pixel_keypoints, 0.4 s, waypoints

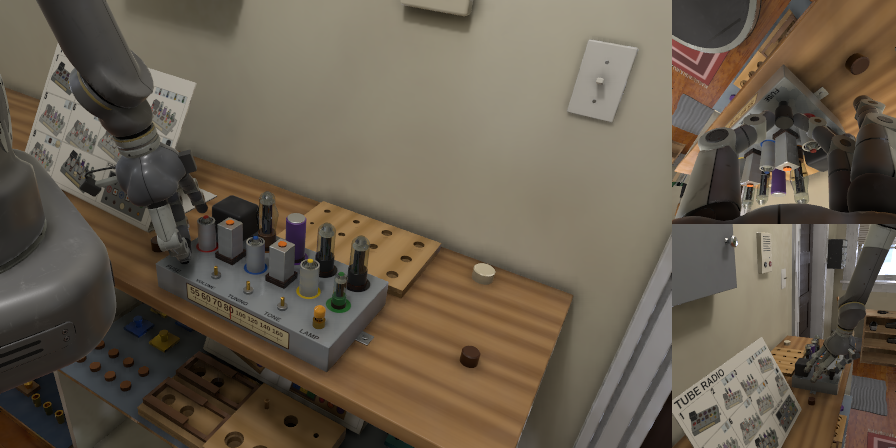R -252 27 911, 17 79 59, -18 -57 80, 21, tips 0 -23 175, 30 99 175, 0 21 177, -30 98 175. Base. Camera 610, 7 -85 -52

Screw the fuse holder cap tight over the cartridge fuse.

R321436492350536500343513500t500498500i500501500m500501500r500502499
